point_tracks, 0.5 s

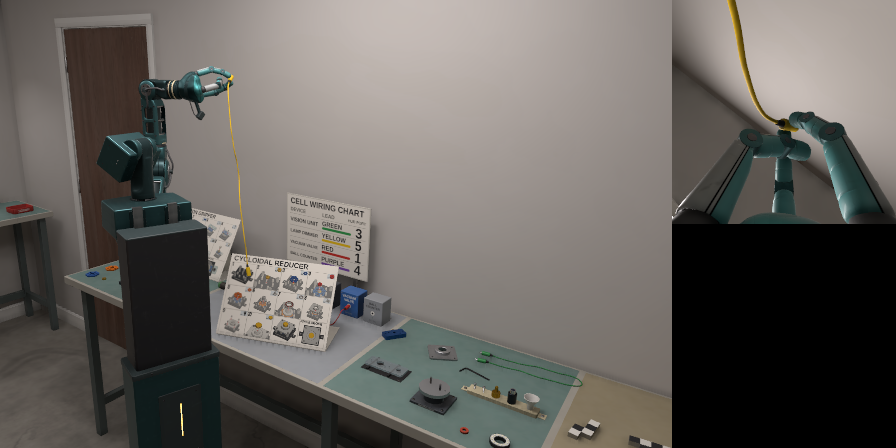R -354 -470 1746, 89 -31 34, -46 -47 75, 16, tips 0 22 125, 14 8 156, -10 6 154. Base. Camera 1805, 3 -96 -28
0: (190.4, 87.2, 1.705)
1: (228.1, 80.6, 1.732)
2: (224.7, 77.6, 1.760)
3: (0.000, 0.022, 0.125)
4: (0.014, 0.008, 0.156)
5: (-0.010, 0.006, 0.154)
base: (0.000, 0.000, 0.000)

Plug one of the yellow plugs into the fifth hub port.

0: (190.1, 87.1, 1.703)
1: (227.2, 79.8, 1.736)
2: (225.2, 78.0, 1.753)
3: (0.000, 0.022, 0.124)
4: (0.001, 0.000, 0.150)
5: (0.002, -0.001, 0.147)
base: (0.087, 0.006, 0.141)
